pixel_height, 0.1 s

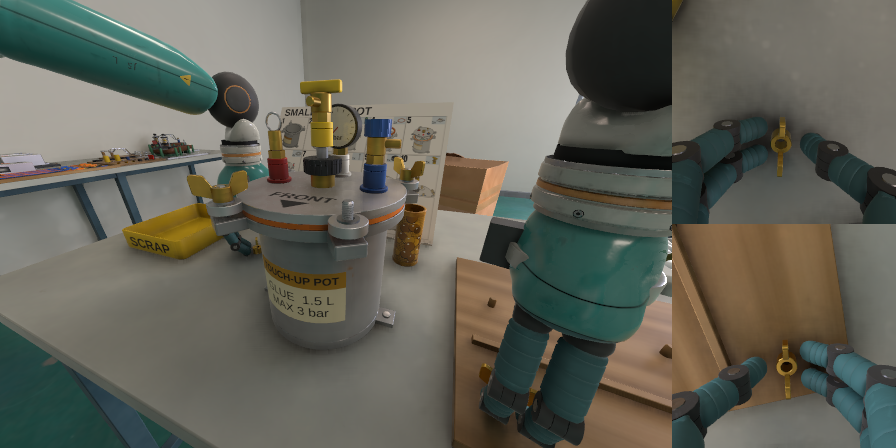R 146 193 116, 1 100 -1, -62 0 -79, 24, tips 0 -21 145, 12 20 147, -12 20 147. L -148 204 370, 1 100 0, 96 -1 28, 24, tips 0 21 145, 12 -20 146, -12 -20 147. Base. Head 13 24. Camera 223, 0 41 91, 100 0 0

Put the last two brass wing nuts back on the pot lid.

R510382026500500500492t500505500i500495500m500495500 L257244016500500500492t500495500i500505500m500505500
